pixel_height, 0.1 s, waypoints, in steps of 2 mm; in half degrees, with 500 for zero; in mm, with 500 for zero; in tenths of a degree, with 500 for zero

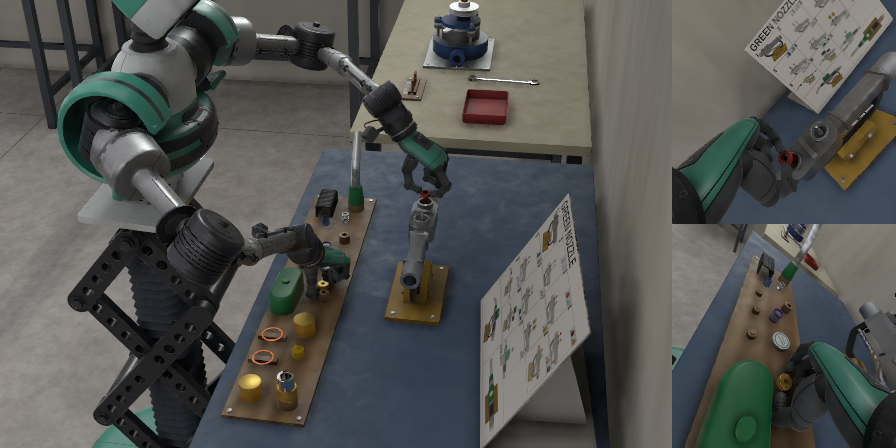R -61 1165 1616, 2 100 3, 55 -3 83, 19, tips 17 23 106, 17 71 108, 7 43 74, -9 40 66, -22 39 59. L 157 997 1705, 1 100 3, -90 0 44, 9, tips 17 -30 106, 18 -63 108, 6 -45 63, -10 -43 56, -22 -42 51. Base. Camera 1969, -2 53 85, 100 3 0

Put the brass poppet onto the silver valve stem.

R323289402500500500501t500500500i499500499m500500500r500500500l500500500 L425199481500500500491t501498498i501505498m500500500r500501500l500500500 B500500499
